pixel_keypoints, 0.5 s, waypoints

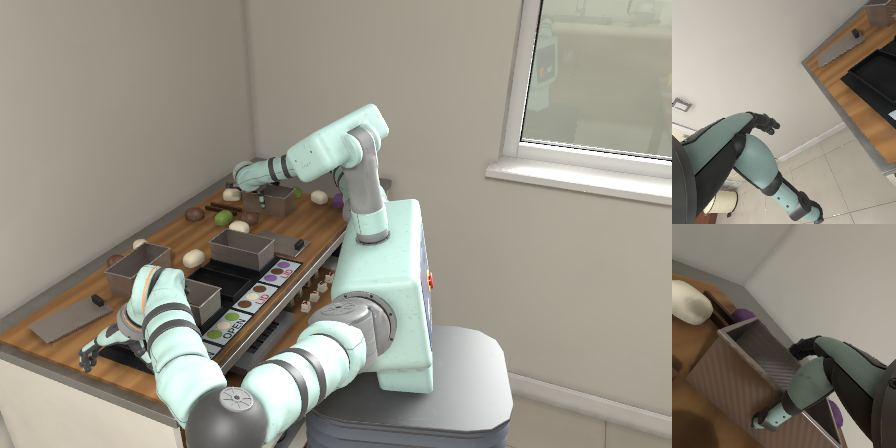R -221 -93 1859, 12 68 72, 32 -72 62, 81, tips 12 -7 103, 18 93 101, 3 89 104. L -362 247 959, 0 88 47, 99 6 -13, 81, tips 13 20 98, 17 -98 99, 3 -99 100. Base. Camera 849, -1 -88 -47

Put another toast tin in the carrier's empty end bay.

R424407495426462497437435494t500521502i499484504m500491501 L275629500t500501500i500500499m500500500 B500500500
